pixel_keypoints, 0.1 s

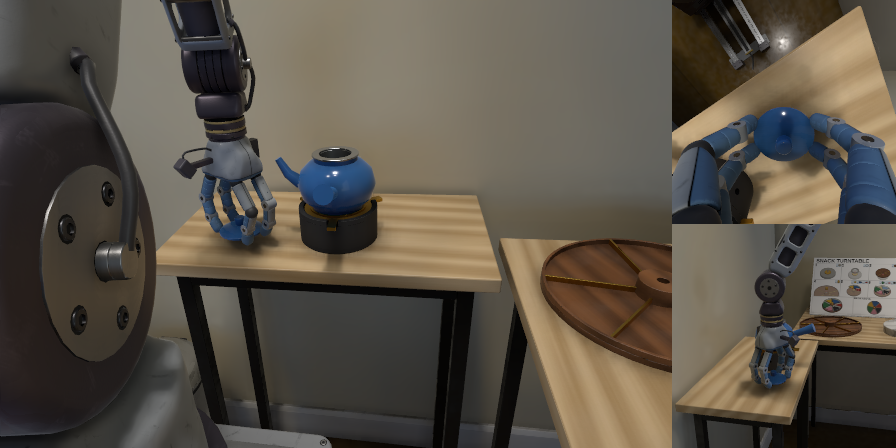R -156 3 739, 4 89 44, -77 -25 58, 56, tips 19 -36 146, 18 36 146, -18 37 146, -18 -37 147. Camera 357, -5 -89 -45

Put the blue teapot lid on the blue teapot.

R389348468413466475389454465t500508499i500489498m500488498r500512498
